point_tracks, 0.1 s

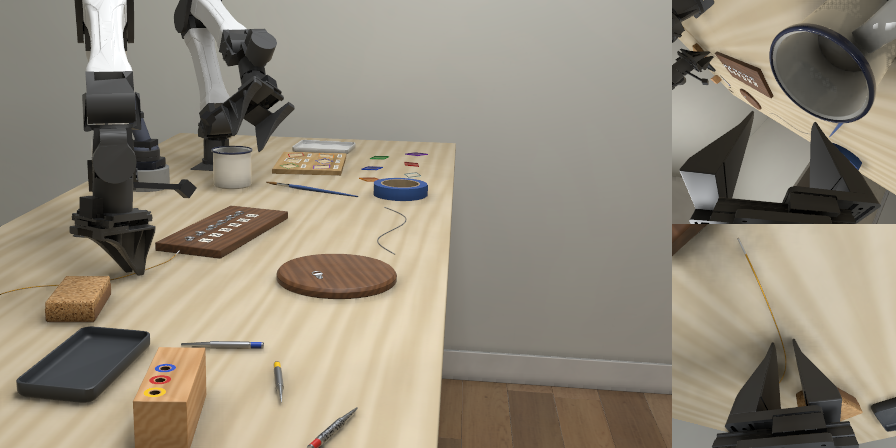R -304 64 1383, -6 98 17, 81 15 -57, 23. L -187 -180 1935, 18 78 -59, 63 37 68, 75. Camera 432, 1 -97 -26
0: (135.1, 186.5, 1.362)
1: (124.0, 262.8, 1.395)
2: (143.5, 267.7, 1.371)
10: (239.7, 97.8, 2.006)
11: (261.8, 147.5, 1.967)
12: (230.4, 127.9, 1.902)

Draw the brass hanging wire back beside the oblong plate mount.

0: (133.2, 186.4, 1.364)
1: (126.5, 263.6, 1.391)
2: (135.4, 266.1, 1.380)
10: (239.7, 97.9, 2.006)
11: (261.7, 147.5, 1.967)
12: (230.3, 128.0, 1.902)
